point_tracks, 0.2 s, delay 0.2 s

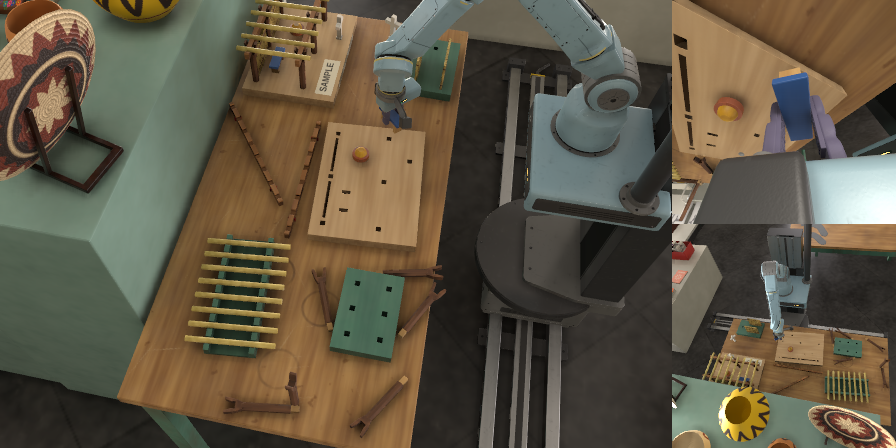R 127 -259 1577, 0 52 85, 84 -46 28, 25. Base. Camera 1294, 0 -53 -85
0: (390.3, 82.9, 1.474)
1: (379.4, 121.4, 1.570)
2: (394.4, 113.9, 1.583)
base: (0.000, 0.000, 0.000)

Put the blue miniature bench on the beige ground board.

0: (369.5, 105.7, 1.414)
1: (363.2, 141.1, 1.515)
2: (371.5, 139.2, 1.518)
